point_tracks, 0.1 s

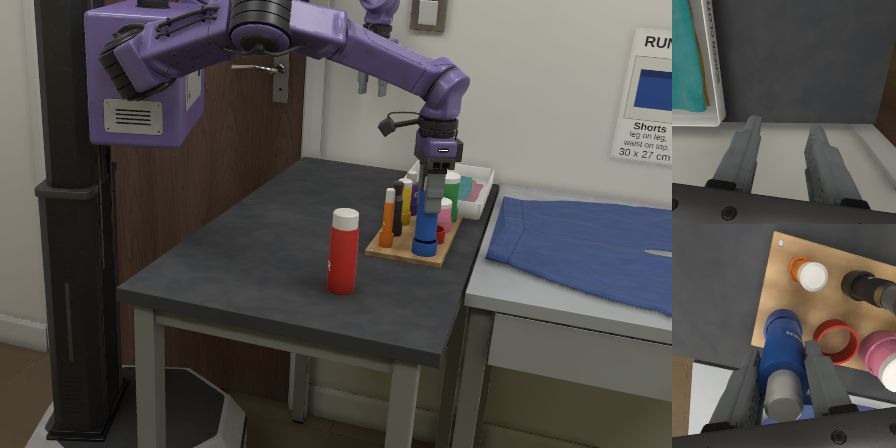R 167 -39 1331, -6 94 34, -14 -35 93, 37. L 87 -321 1785, -6 94 34, -89 -21 40, 40. Base. Camera 517, 7 -94 -34
0: (436.0, 135.6, 1.290)
1: (432.9, 206.6, 1.305)
2: (424.6, 196.3, 1.358)
10: (375.5, 37.5, 1.744)
11: (360.1, 87.2, 1.797)
12: (382.9, 90.5, 1.773)
base: (0.000, 0.000, 0.000)

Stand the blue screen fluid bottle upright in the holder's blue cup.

0: (436.1, 137.4, 1.291)
1: (432.9, 208.1, 1.307)
2: (425.0, 198.2, 1.358)
10: (375.4, 37.4, 1.744)
11: (359.9, 87.0, 1.797)
12: (382.8, 90.4, 1.773)
